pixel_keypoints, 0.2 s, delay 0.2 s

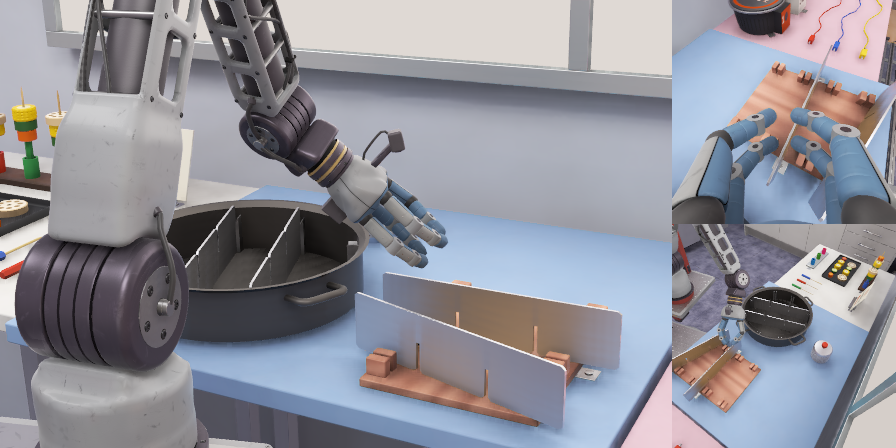R 117 25 1449, 76 62 20, -2 34 -94, 15, tips 19 -15 146, 18 15 147, -18 15 146, -18 -15 146. Base. Camera 656, -3 -94 -34

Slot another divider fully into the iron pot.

R576441491646534472641547476t500500500i500500499m500500500r500500500 B500500500
